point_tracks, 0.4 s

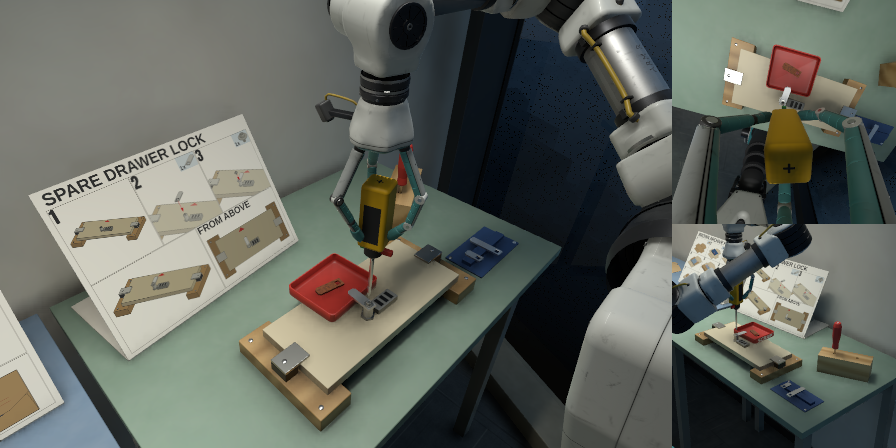R 57 8 660, 0 80 60, 84 -32 44, 40, tips 0 -26 198, 25 15 199, -21 14 198. Base. Camera 625, 3 -81 -58
0: (378.4, 156.4, 0.588)
1: (356.8, 234.8, 0.647)
2: (389.1, 221.6, 0.673)
3: (0.000, -0.026, 0.198)
4: (0.025, 0.015, 0.199)
5: (-0.021, 0.014, 0.198)
base: (0.000, 0.000, 0.000)

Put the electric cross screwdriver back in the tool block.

0: (379.1, 162.7, 0.593)
1: (356.6, 240.3, 0.651)
2: (390.7, 226.1, 0.679)
3: (0.001, 0.015, 0.182)
4: (-0.031, -0.023, 0.163)
5: (0.025, -0.014, 0.173)
